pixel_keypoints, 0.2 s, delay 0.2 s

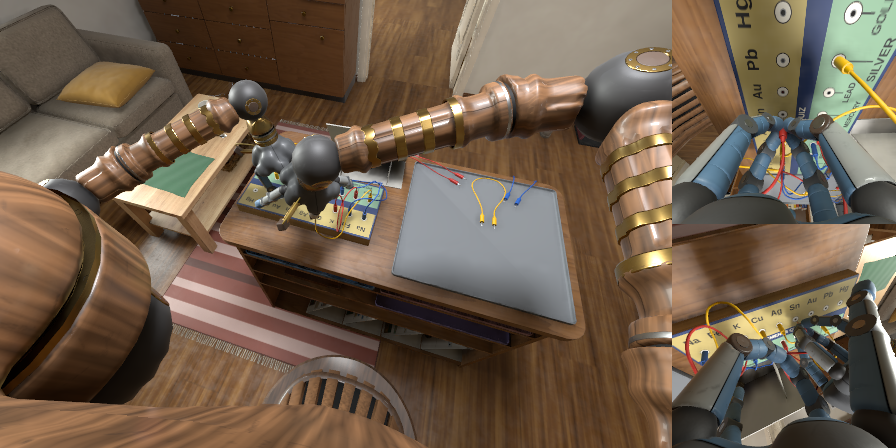R -75 -78 734, -16 8 98, -23 -97 4, 0, tips 0 -9 165, 123 0 175, -1 6 166, -116 0 177. L -128 -98 834, 22 61 76, -45 -63 63, 6, tips 0 11 178, 14 -1 178, 0 -14 177, -12 1 178. Base. Camera 723, 0 -55 -83

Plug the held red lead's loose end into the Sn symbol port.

R473444507471463507470452507t500508493i507500495m501487491r500500500 L441403504455448500457453507t500482488i472501481m500526483r527499482 B500500500
